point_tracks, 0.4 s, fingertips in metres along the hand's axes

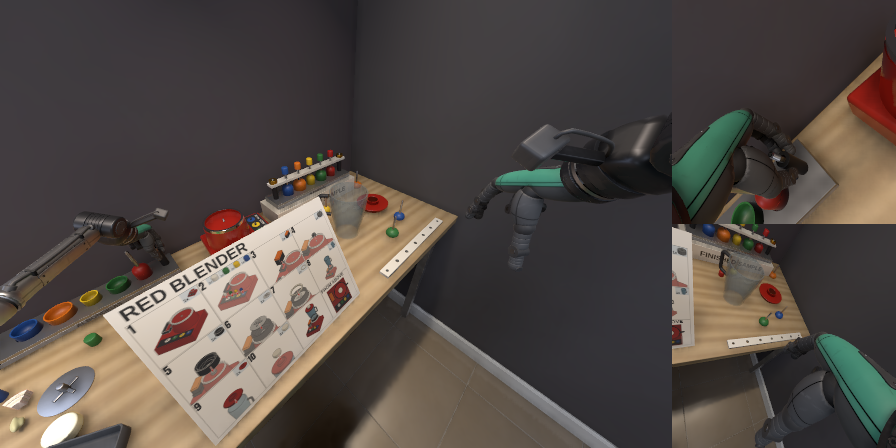R 249 17 356, -1 78 63, 0 -63 78, 96, tips 15 -12 123, 23 106 124, 6 106 125, -10 40 66, -21 39 60. L -544 88 685, 3 76 65, 52 54 -66, 14, tips 15 -31 124, 24 -60 126, 6 -60 125, -10 -43 56, -22 -41 51. Base. Head 0 36. Camera 574, 0 -78 -63
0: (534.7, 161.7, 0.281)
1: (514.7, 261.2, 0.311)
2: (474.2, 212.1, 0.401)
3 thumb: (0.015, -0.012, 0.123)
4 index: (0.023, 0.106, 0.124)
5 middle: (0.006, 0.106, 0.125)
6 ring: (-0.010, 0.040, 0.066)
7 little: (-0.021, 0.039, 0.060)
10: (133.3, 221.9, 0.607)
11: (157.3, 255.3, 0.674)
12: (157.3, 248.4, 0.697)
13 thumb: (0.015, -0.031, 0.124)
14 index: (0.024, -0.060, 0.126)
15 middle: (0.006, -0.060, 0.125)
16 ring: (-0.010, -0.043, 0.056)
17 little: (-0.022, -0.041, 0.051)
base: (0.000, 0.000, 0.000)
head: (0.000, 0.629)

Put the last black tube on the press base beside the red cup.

0: (534.5, 161.7, 0.281)
1: (514.5, 261.1, 0.311)
2: (474.1, 212.0, 0.401)
10: (133.8, 222.4, 0.609)
11: (157.7, 256.4, 0.674)
12: (157.6, 248.2, 0.700)
13 thumb: (0.015, -0.028, 0.125)
14 index: (0.024, -0.063, 0.126)
15 middle: (0.006, -0.063, 0.125)
17 little: (-0.021, -0.041, 0.051)
head: (-0.003, 0.626)
